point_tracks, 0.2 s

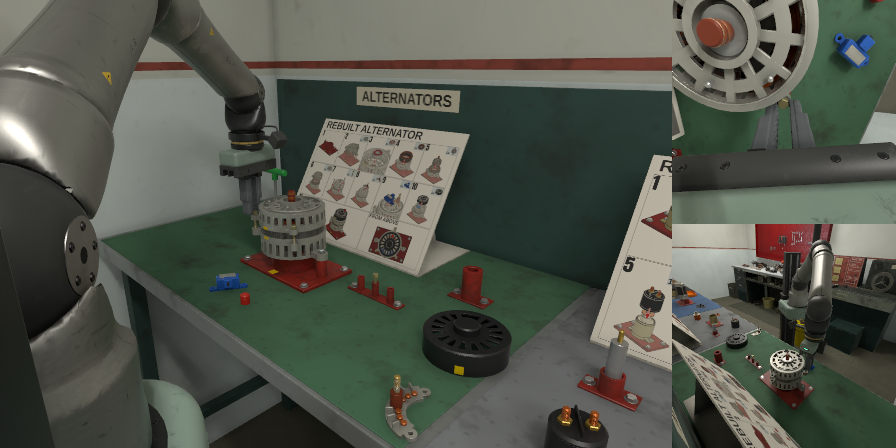R -170 -34 960, 1 95 32, -56 27 -78, 12. Base. Camera 404, -1 -95 -32
0: (246.7, 146.9, 0.921)
1: (256.2, 204.3, 0.972)
2: (245.2, 208.1, 0.947)
base: (0.000, 0.000, 0.000)

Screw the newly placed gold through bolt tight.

0: (246.4, 147.7, 0.918)
1: (253.2, 204.6, 0.973)
2: (247.7, 209.6, 0.941)
